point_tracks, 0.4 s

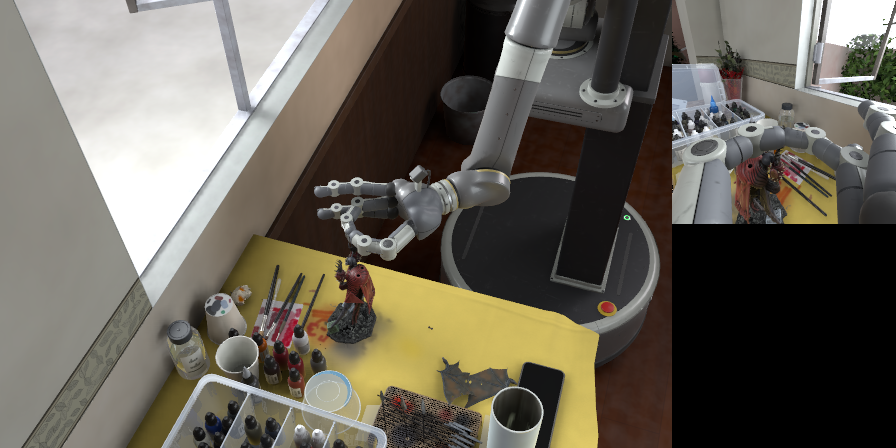R 22 21 1370, -91 37 -22, -42 -66 62, 0, tips 0 -10 157, 30 94 176, 0 6 159, -30 94 176. Camera 1253, -8 -66 -75
0: (408.2, 210.1, 1.396)
1: (349.9, 238.8, 1.364)
2: (345.0, 231.1, 1.377)
3: (0.000, -0.010, 0.157)
4: (0.030, 0.094, 0.176)
5: (0.000, 0.006, 0.159)
6: (-0.030, 0.094, 0.176)

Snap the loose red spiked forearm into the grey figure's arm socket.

0: (409.5, 205.7, 1.389)
1: (351.5, 235.4, 1.355)
2: (345.4, 225.8, 1.370)
3: (0.000, -0.023, 0.158)
4: (0.030, 0.105, 0.171)
5: (0.000, 0.017, 0.159)
6: (-0.030, 0.106, 0.171)
